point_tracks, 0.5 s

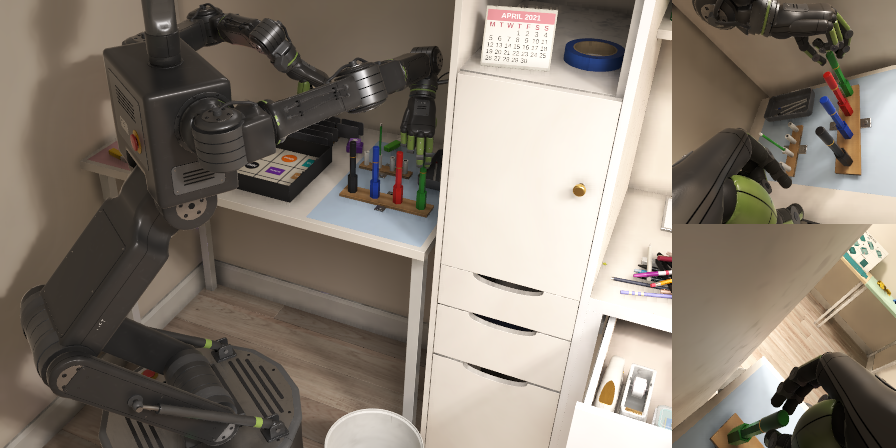R 202 -150 1807, 0 84 55, -16 54 -83, 21, tips 15 29 125, 24 64 126, 7 65 125, -10 40 66, -22 39 59. L -48 -262 1884, 1 84 54, -98 10 -14, 8, tips 15 -30 125, 16 -63 126, 6 -43 74, -10 -40 66, -22 -39 59. Base. Camera 1006, 0 -84 -55
0: (426.2, 110.0, 1.742)
1: (423.6, 153.7, 1.824)
2: (422.4, 162.0, 1.790)
3: (0.015, 0.029, 0.125)
4: (0.024, 0.064, 0.126)
5: (0.007, 0.065, 0.125)
6: (-0.010, 0.040, 0.066)
7: (-0.022, 0.039, 0.059)
10: (313.7, 66.3, 1.819)
11: (309.0, 114.2, 1.882)
12: (320.6, 113.2, 1.886)
13: (0.015, -0.030, 0.125)
14: (0.016, -0.063, 0.126)
15: (0.006, -0.043, 0.074)
16: (-0.010, -0.040, 0.066)
17: (-0.022, -0.039, 0.059)
base: (0.000, 0.000, 0.000)

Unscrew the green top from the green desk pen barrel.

0: (426.4, 109.7, 1.741)
1: (423.1, 155.6, 1.814)
2: (423.1, 159.7, 1.797)
3: (0.016, 0.046, 0.120)
4: (0.023, 0.053, 0.123)
5: (0.006, 0.055, 0.123)
6: (-0.010, 0.040, 0.064)
7: (-0.021, 0.039, 0.057)
10: (313.7, 66.3, 1.819)
11: (309.0, 114.1, 1.882)
12: (320.6, 113.2, 1.886)
14: (0.015, -0.063, 0.126)
16: (-0.010, -0.040, 0.065)
17: (-0.021, -0.039, 0.060)
